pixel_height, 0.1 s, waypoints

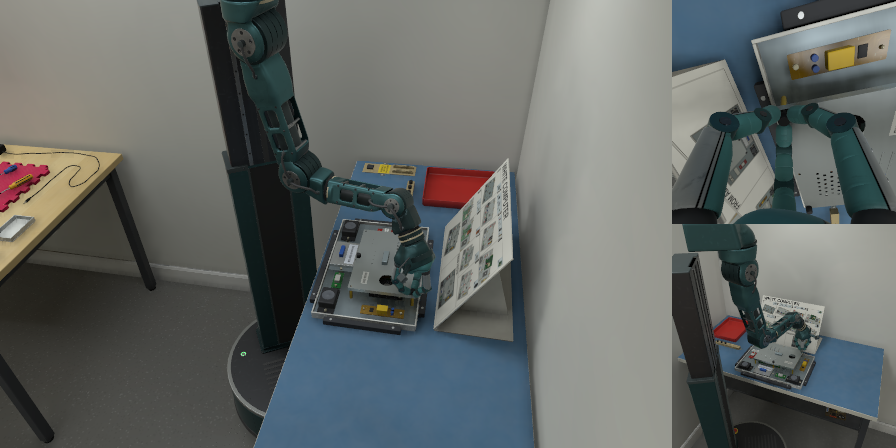R 149 973 963, 0 100 0, -57 0 82, 10, tips 0 -13 152, 11 6 151, -12 7 152. Base. Camera 1043, -3 62 79, 100 5 0

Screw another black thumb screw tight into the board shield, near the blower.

R412289069501579500490t500511495i488494494m512494494
